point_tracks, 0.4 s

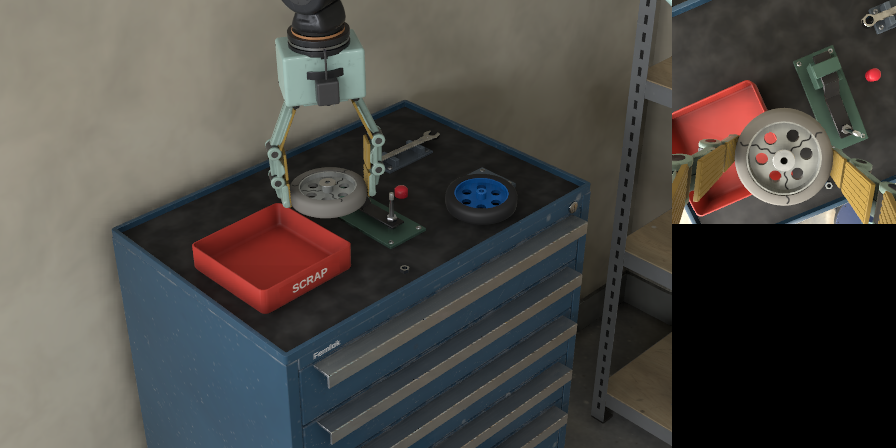R -13 -57 1730, 5 84 54, 98 -14 13, 119. Camera 1001, -3 -84 -54
0: (322.6, 116.7, 1.665)
1: (282.2, 192.2, 1.721)
2: (370.7, 180.0, 1.739)

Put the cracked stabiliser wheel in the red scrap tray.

0: (271.1, 140.2, 1.641)
1: (234.1, 210.7, 1.707)
2: (318.3, 208.7, 1.704)
